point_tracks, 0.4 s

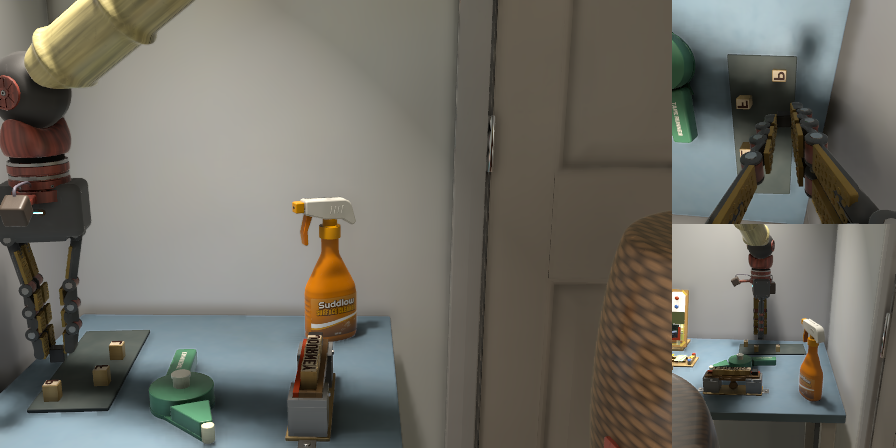R -321 128 835, 1 97 24, -99 4 -11, 15. Base. Camera 381, -1 -97 -24
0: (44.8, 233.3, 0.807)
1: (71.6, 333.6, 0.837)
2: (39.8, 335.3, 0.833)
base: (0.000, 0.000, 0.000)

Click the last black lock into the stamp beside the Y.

0: (72.6, 195.3, 0.780)
1: (93.3, 299.8, 0.812)
2: (74.0, 302.4, 0.805)
